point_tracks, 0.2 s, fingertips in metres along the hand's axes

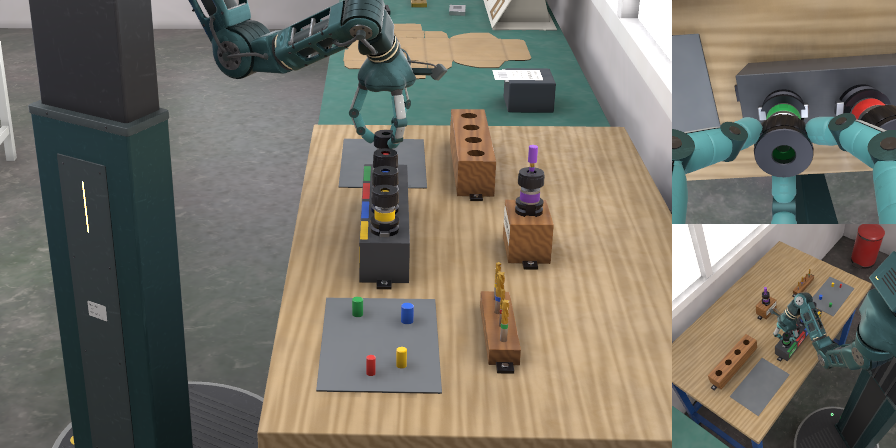R 89 -157 1994, 1 91 42, -59 34 -73, 37, tips 0 -27 152, 23 13 152, -23 13 151. Base. Camera 849, -1 -91 -42
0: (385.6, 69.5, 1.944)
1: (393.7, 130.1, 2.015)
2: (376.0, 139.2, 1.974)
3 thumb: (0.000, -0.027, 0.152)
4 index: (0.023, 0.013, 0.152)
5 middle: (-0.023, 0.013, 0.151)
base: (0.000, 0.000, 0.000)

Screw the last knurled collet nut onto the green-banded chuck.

0: (385.6, 69.7, 1.944)
1: (391.5, 131.5, 2.010)
2: (378.3, 138.2, 1.979)
3 thumb: (0.000, -0.009, 0.144)
4 index: (0.003, 0.000, 0.141)
5 middle: (-0.005, 0.001, 0.142)
